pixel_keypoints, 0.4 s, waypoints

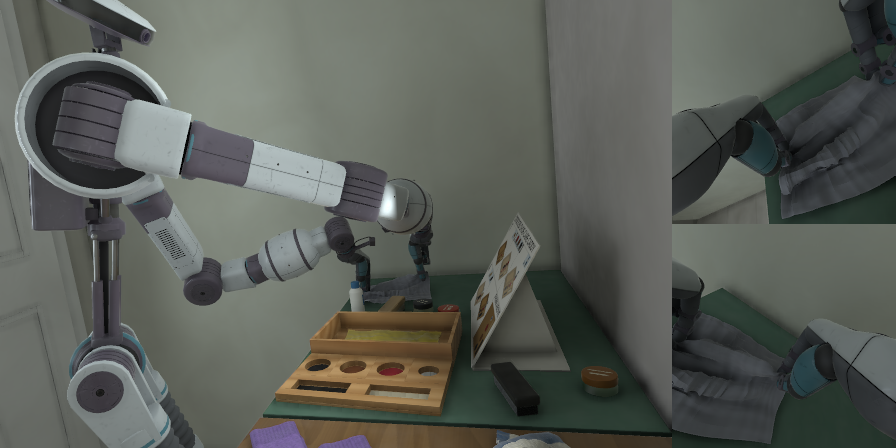R 282 164 1484, 15 98 14, 28 -18 94, 0, tips 20 47 153, 26 65 155, 9 56 79. L 99 223 1525, 19 97 13, -24 17 -95, 0, tips 22 -49 151, 25 -68 153, 9 -56 78. Base. Camera 475, -13 -98 -15

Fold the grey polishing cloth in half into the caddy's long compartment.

R580518500t503512496i502485494m500500500 L521534497t501493498i501505499m500500500 B500500500
